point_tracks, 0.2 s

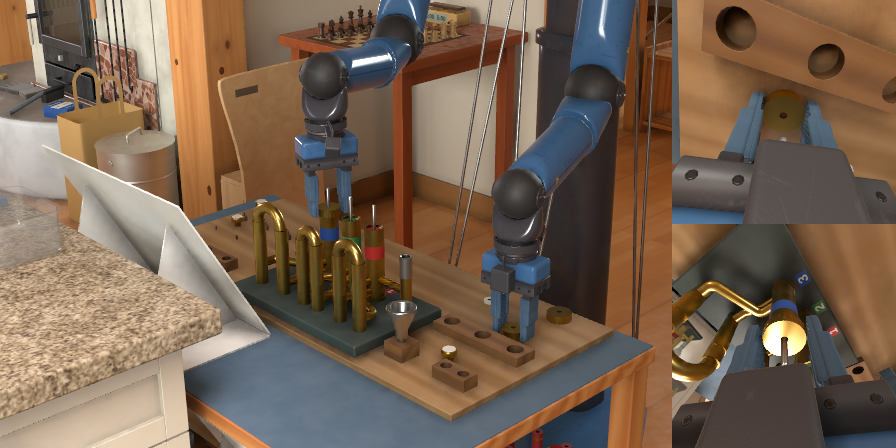R -12 -30 1864, 3 93 37, 95 -14 28, 43. L 277 161 1742, 3 93 37, -76 -22 61, 39. Base. Camera 829, -3 -93 -37
0: (325.1, 136.3, 1.820)
1: (309.6, 207.7, 1.855)
2: (345.4, 202.4, 1.873)
10: (515.1, 256.0, 1.698)
11: (496.6, 321.1, 1.760)
12: (528.9, 331.7, 1.724)
base: (0.000, 0.000, 0.000)

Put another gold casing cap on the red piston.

0: (324.7, 126.3, 1.813)
1: (309.1, 198.2, 1.849)
2: (345.1, 193.0, 1.866)
10: (515.2, 255.7, 1.698)
11: (499.2, 321.8, 1.757)
12: (526.1, 330.7, 1.727)
